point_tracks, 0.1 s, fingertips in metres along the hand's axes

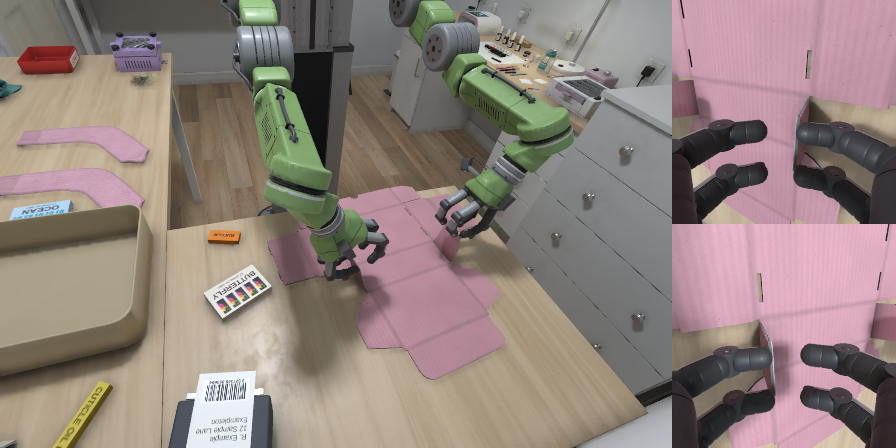R 45 70 645, 38 49 78, 83 -55 -6, 19, tips 18 -15 127, 18 20 131, -18 20 131, -18 -15 128. L 244 16 719, -53 72 45, 74 14 65, 19, tips 18 16 128, 18 -20 130, -18 -20 130, -18 15 128. Base. Camera 566, 8 -70 -71
0: (334.6, 229.9, 0.551)
1: (350.1, 265.0, 0.647)
2: (367.2, 253.9, 0.644)
3 thumb: (0.018, -0.015, 0.127)
4 index: (0.018, 0.020, 0.131)
5 middle: (-0.018, 0.020, 0.131)
6 ring: (-0.018, -0.015, 0.128)
10: (490.5, 187.5, 0.666)
11: (454.1, 231.8, 0.732)
12: (444.5, 229.6, 0.707)
13 thumb: (0.018, 0.016, 0.128)
14 index: (0.018, -0.020, 0.130)
15 middle: (-0.018, -0.020, 0.130)
16 ring: (-0.018, 0.015, 0.128)
base: (0.000, 0.000, 0.000)

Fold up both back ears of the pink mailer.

0: (342.4, 229.4, 0.559)
1: (359.4, 262.4, 0.655)
2: (376.6, 250.4, 0.651)
3 thumb: (0.018, -0.017, 0.130)
6 ring: (-0.018, -0.019, 0.131)
10: (484.4, 190.4, 0.663)
11: (446.9, 234.7, 0.727)
12: (437.0, 231.6, 0.699)
13 thumb: (0.018, 0.017, 0.130)
16 ring: (-0.018, 0.018, 0.131)
